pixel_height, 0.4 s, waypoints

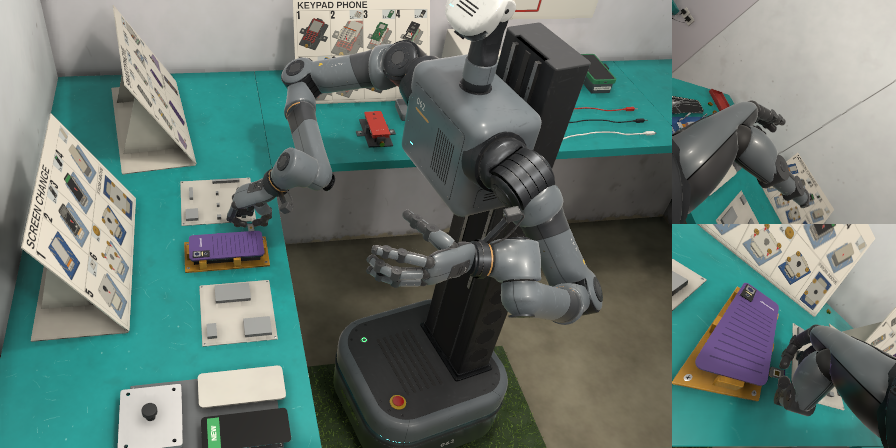R -125 1137 1209, 0 100 9, -99 -1 12, 3, tips 16 31 108, 25 58 109, 6 44 67, -13 41 59. L 155 784 825, -86 -10 50, 50 1 87, 96, tips 17 13 122, 29 -106 124, 6 -107 125, -18 -107 121. Base. Camera 1164, 5 68 73, 100 -7 0

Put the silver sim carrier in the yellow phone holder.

R248224027500498504497t501503499i500497499m500500500r500500500 L393235380 B500500501
